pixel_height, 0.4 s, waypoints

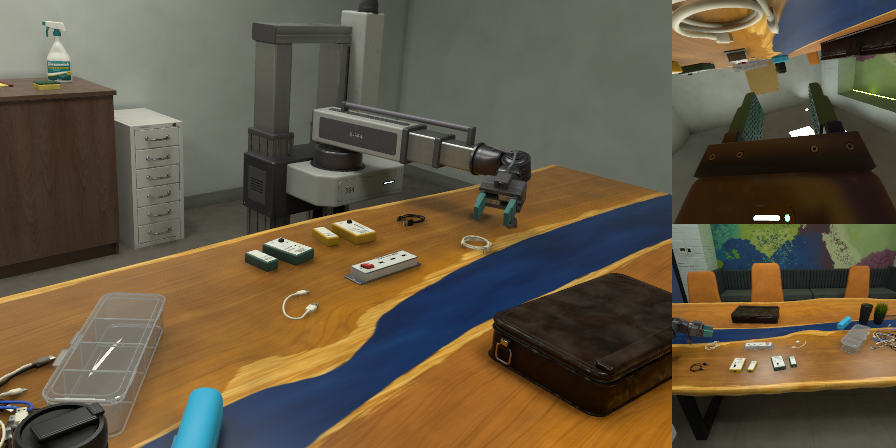R 377 457 1422, -44 39 -81, 88 0 -48, 56. Base. Camera 545, 2 33 94, 100 -6 0

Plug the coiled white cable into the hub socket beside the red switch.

R490224061498500501500 B500500500
